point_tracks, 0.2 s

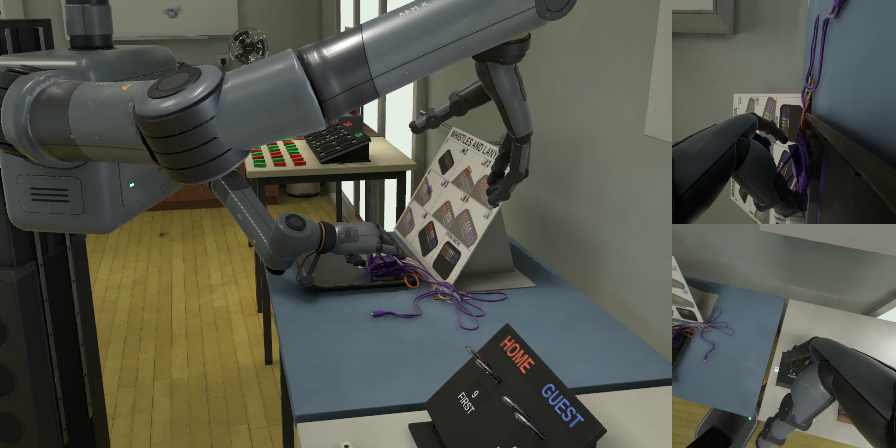R 147 -83 838, -56 61 56, 80 57 18, 96, tips 17 -13 122, 29 106 123, 6 107 125, -18 107 121. L 95 69 1481, 48 32 82, -87 28 40, 51, tips 17 0 123, 28 -92 125, 6 -44 75, -13 -40 67. Base. Camera 558, -1 -95 -30
0: (529.9, 81.0, 0.771)
1: (420.3, 124.7, 0.828)
2: (494.8, 181.9, 0.849)
3: (0.017, -0.013, 0.122)
4: (0.029, 0.106, 0.123)
5: (0.006, 0.107, 0.125)
6: (-0.018, 0.107, 0.121)
10: (354.2, 238.4, 1.383)
11: (365.0, 260.0, 1.495)
12: (395.2, 251.2, 1.467)
13: (0.017, 0.000, 0.123)
14: (0.028, -0.092, 0.125)
15: (0.006, -0.044, 0.075)
16: (-0.013, -0.040, 0.067)
base: (0.000, 0.000, 0.000)

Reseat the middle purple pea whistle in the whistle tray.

0: (529.9, 81.3, 0.771)
1: (420.3, 125.0, 0.828)
2: (494.7, 182.2, 0.849)
4: (0.029, 0.106, 0.124)
10: (353.8, 242.2, 1.385)
11: (364.6, 263.6, 1.497)
12: (394.7, 254.9, 1.469)
13: (0.017, -0.001, 0.123)
16: (-0.013, -0.040, 0.066)
